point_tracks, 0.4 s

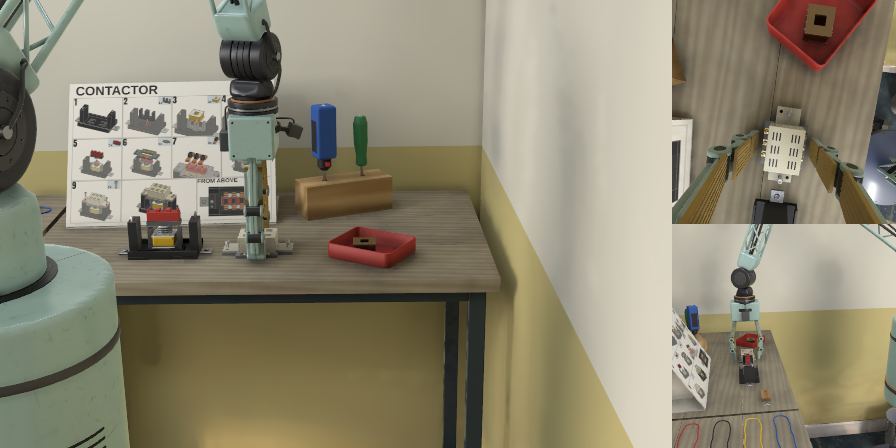R -143 27 1886, 2 95 31, -2 31 -95, 89. Base. Camera 637, -2 -95 -31
0: (254.9, 174.8, 1.849)
1: (260.0, 228.1, 1.938)
2: (254.8, 247.3, 1.834)
base: (0.000, 0.000, 0.000)

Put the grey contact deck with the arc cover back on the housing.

0: (254.8, 174.8, 1.849)
1: (259.4, 230.4, 1.925)
2: (255.4, 244.8, 1.847)
